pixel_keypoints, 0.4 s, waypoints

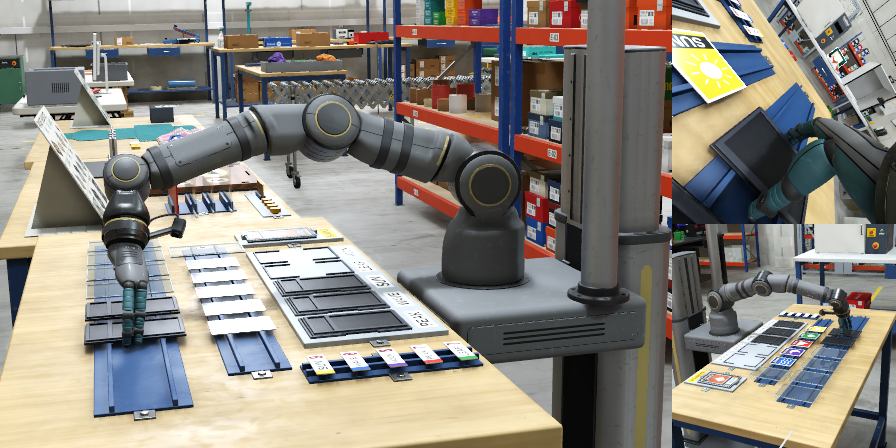R -277 143 1392, -7 98 17, 22 18 -96, 81, tips 13 -11 103, 18 89 104, 3 90 105. Base. Camera 423, -2 -98 -20

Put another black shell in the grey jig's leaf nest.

R301526500297641494299667506t500513503i500489502m500494500 B500500500
